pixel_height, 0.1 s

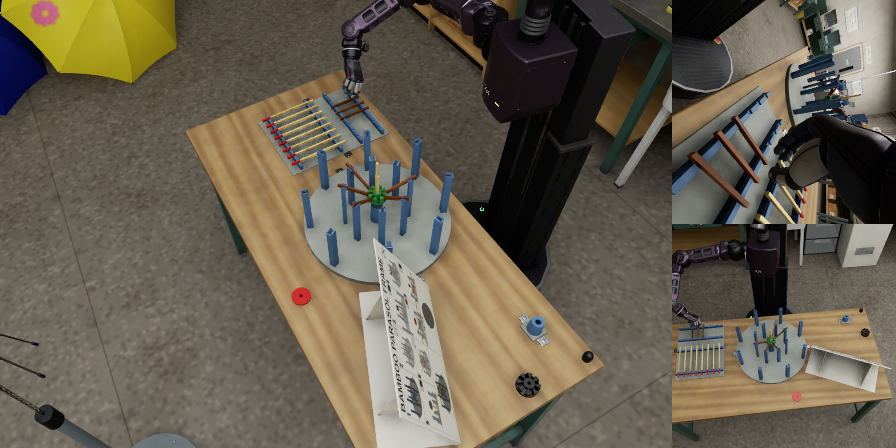R -25 1231 1439, -41 88 -22, 45 -1 -89, 15, tips 12 26 105, 20 53 105, 5 53 105, -9 33 56, -18 32 50. Base. Camera 1310, -5 81 59, 100 6 0

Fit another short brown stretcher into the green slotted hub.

R345091061499497504501t500500500i500500500m500499500r500500500l500500499 B500500500
